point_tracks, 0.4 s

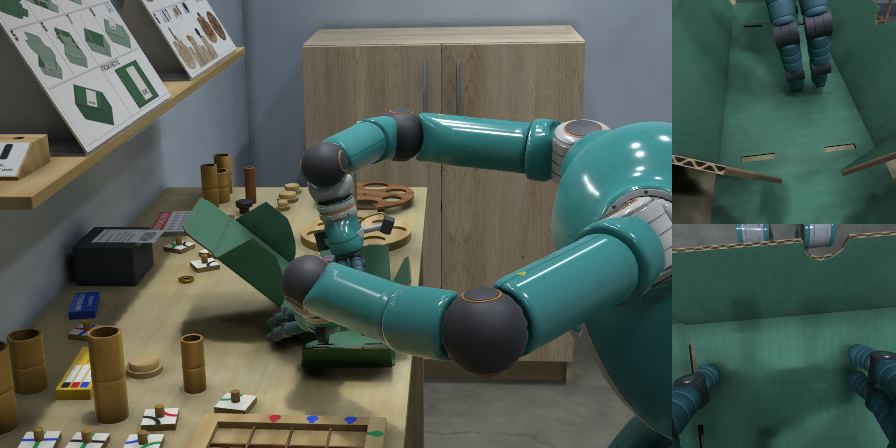R 45 126 1702, 27 93 23, -8 26 -96, 101, tips 0 -60 146, 12 58 147, -12 58 147. L 5 168 1580, 17 39 90, 98 4 -20, 126, tips 0 102 125, 12 -103 128, -12 -101 130. Base. Camera 635, -3 -96 -29
0: (343.0, 231.9, 1.674)
1: (365.2, 289.1, 1.760)
2: (361.0, 314.3, 1.643)
3: (0.000, -0.060, 0.146)
4: (0.012, 0.058, 0.147)
5: (-0.012, 0.058, 0.147)
10: (323.9, 309.8, 1.472)
11: (386.6, 338.6, 1.566)
12: (291.1, 332.4, 1.595)
13: (0.000, 0.102, 0.125)
14: (0.012, -0.103, 0.128)
15: (-0.012, -0.101, 0.130)
base: (0.000, 0.000, 0.000)

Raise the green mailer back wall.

0: (342.4, 238.9, 1.679)
1: (364.9, 297.5, 1.757)
2: (361.1, 319.3, 1.655)
3: (0.000, -0.047, 0.148)
4: (0.012, 0.058, 0.146)
5: (-0.012, 0.048, 0.148)
10: (351.1, 305.3, 1.487)
11: (403.1, 326.8, 1.595)
12: (306.8, 326.7, 1.604)
13: (0.000, 0.102, 0.126)
14: (0.012, -0.102, 0.128)
15: (-0.012, -0.102, 0.128)
